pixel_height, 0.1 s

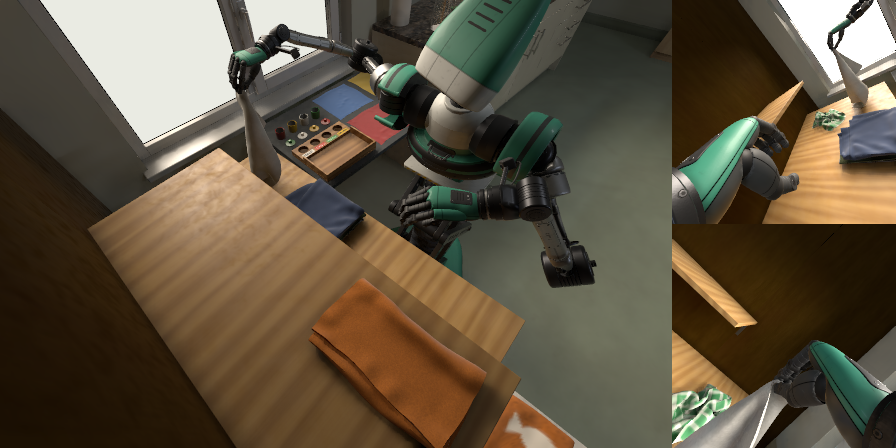R -337 523 918, -48 77 -43, -42 -63 -65, 0, tips 16 41 125, 22 52 126, 6 50 126, -12 47 122, -28 49 109. L 149 553 406, -47 88 11, 85 48 -21, 41, tips 15 -19 124, 21 -75 125, 4 -75 125, -13 -76 122, -28 -78 109. Base. Camera 949, -5 81 58, 100 6 0

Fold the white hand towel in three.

R236081458502493509500t506545472i497473486m499488493r500500500l500500500 L416216396500500500499t500501500i500500500m500500500r500500500l500500500 B500500500
